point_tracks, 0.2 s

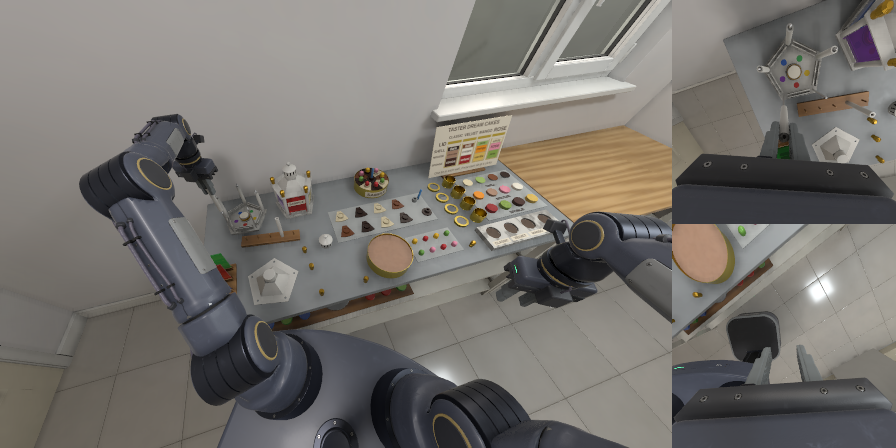R 379 157 478, 0 62 79, 97 19 -15, 35. L -438 -115 773, 0 62 79, 99 9 -7, 13. Base. Head 14 52. Camera 787, 0 -62 -79
0: (556.0, 271.5, 0.384)
1: (498.4, 293.6, 0.482)
2: (526.6, 299.7, 0.474)
10: (190.4, 160.6, 0.678)
11: (212.6, 190.1, 0.772)
12: (203.4, 189.3, 0.774)
base: (0.000, 0.000, 0.000)
head: (0.241, 0.906)

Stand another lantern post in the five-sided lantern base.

0: (555.8, 271.4, 0.384)
1: (498.3, 293.5, 0.482)
2: (526.5, 299.6, 0.474)
10: (192.7, 164.7, 0.690)
11: (214.0, 193.1, 0.784)
12: (205.8, 192.5, 0.786)
